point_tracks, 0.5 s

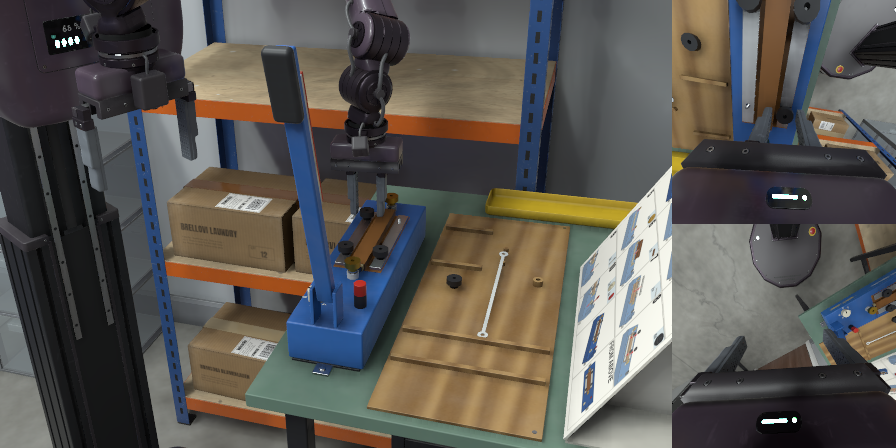R -221 -70 914, 3 89 46, 72 -34 60, 110. L 53 -28 1324, 3 89 46, -97 -7 22, 33. Base. Camera 676, -3 -89 -46
0: (128.9, 60.5, 0.858)
1: (93.5, 179.3, 0.874)
2: (191.0, 146.6, 0.953)
10: (365.4, 139.2, 1.268)
11: (351.1, 205.0, 1.329)
12: (382.4, 207.2, 1.318)
base: (0.000, 0.000, 0.000)

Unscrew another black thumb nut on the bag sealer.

0: (128.9, 60.4, 0.858)
1: (93.6, 179.2, 0.874)
2: (191.1, 146.4, 0.953)
10: (365.5, 139.2, 1.269)
11: (359.0, 203.4, 1.334)
12: (374.1, 209.0, 1.314)
